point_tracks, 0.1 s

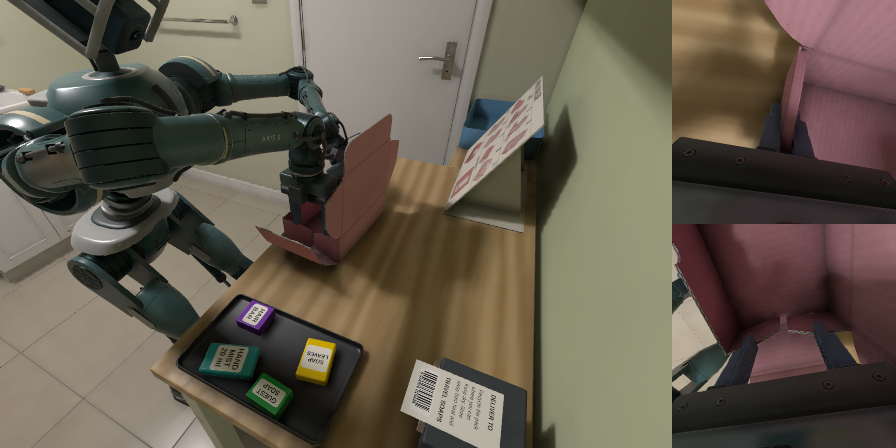R -53 -2 715, 2 80 60, 85 30 -43, 68. L 77 -70 882, 51 82 25, -52 53 -67, 8. Base. Camera 509, -2 -79 -61
0: (306.7, 173.6, 0.642)
1: (294.7, 216.5, 0.733)
2: (327.7, 228.4, 0.696)
10: (341.2, 158.5, 0.852)
11: (361.2, 199.8, 0.872)
12: (366.1, 194.8, 0.892)
base: (0.000, 0.000, 0.000)

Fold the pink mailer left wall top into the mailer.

0: (307.1, 177.7, 0.647)
1: (294.7, 219.7, 0.738)
2: (327.7, 232.0, 0.701)
10: (341.5, 162.0, 0.858)
11: (362.2, 202.0, 0.882)
12: (365.6, 198.4, 0.895)
